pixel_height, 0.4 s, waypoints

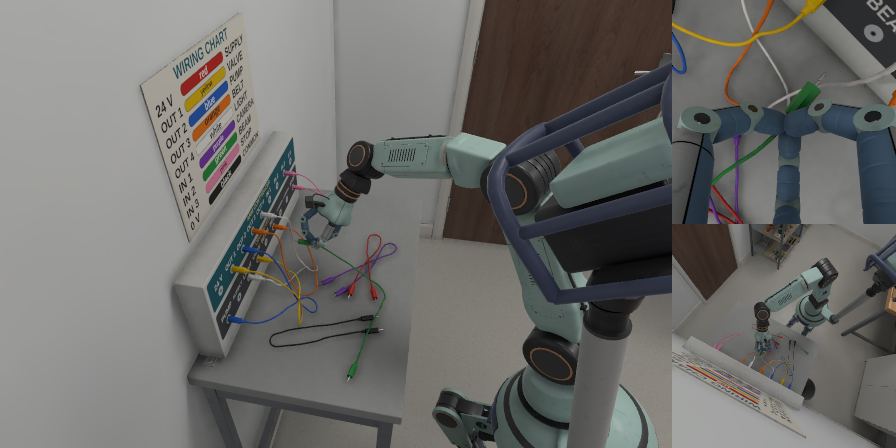R -72 731 799, -54 82 -20, -10 18 98, 1, tips 0 -7 134, 8 4 130, -5 8 135. Base. Camera 829, -1 64 77, 100 2 0

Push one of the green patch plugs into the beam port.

R289244076500507494499t500508494i496498497m510489490 B500500500
